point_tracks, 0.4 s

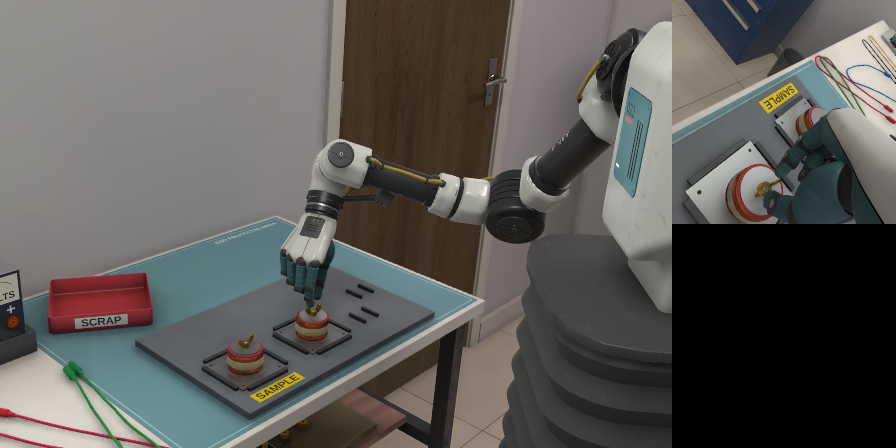R -38 124 1365, -5 92 38, -37 34 -86, 5, tips 15 32 125, 16 61 125, 6 44 75, -10 40 66, -21 39 59. Base. Camera 719, 5 -93 -38
0: (315.6, 230.7, 1.319)
1: (315.6, 292.3, 1.376)
2: (309.8, 298.4, 1.354)
3: (0.015, 0.032, 0.125)
4: (0.016, 0.061, 0.125)
5: (0.006, 0.044, 0.075)
6: (-0.010, 0.040, 0.066)
7: (-0.021, 0.039, 0.059)
base: (0.000, 0.000, 0.000)

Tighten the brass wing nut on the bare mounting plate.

0: (315.0, 240.3, 1.327)
1: (314.5, 301.5, 1.382)
2: (309.8, 307.7, 1.360)
5: (0.006, 0.043, 0.074)
7: (-0.021, 0.039, 0.060)
